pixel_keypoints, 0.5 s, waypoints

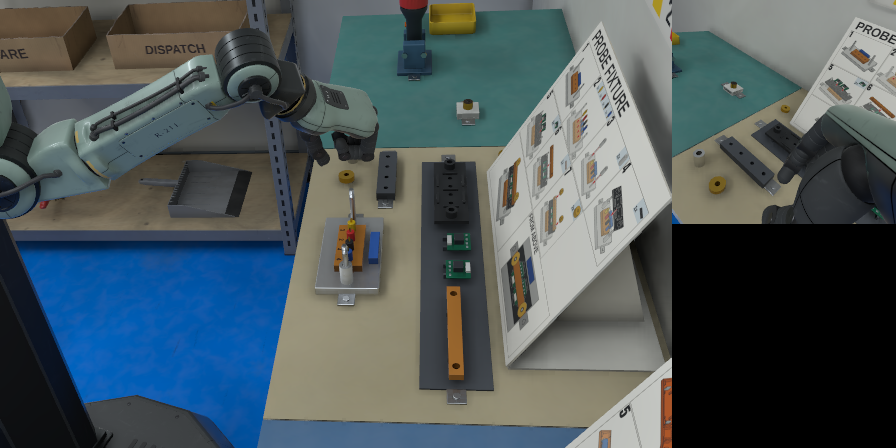R 4 -106 1175, -2 55 84, 96 -22 16, 14, tips 19 33 149, 21 80 150, 8 52 89, -13 48 80. Camera 771, -8 -78 -62

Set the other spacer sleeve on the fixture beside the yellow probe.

R518278597504360589527353589t500500500i500500500m500500500r500500499
